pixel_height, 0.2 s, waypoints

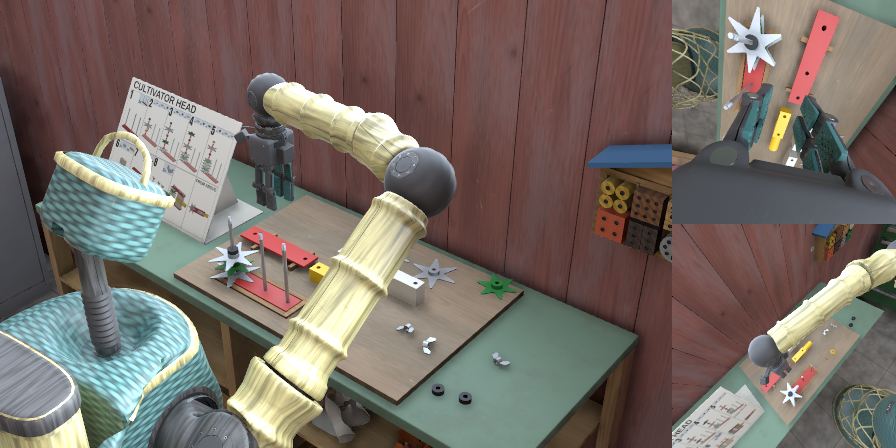R -158 985 1658, -1 100 -1, 66 1 75, 38. Camera 1194, -2 54 84, 100 3 0

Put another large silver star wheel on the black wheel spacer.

R302201183500500499500
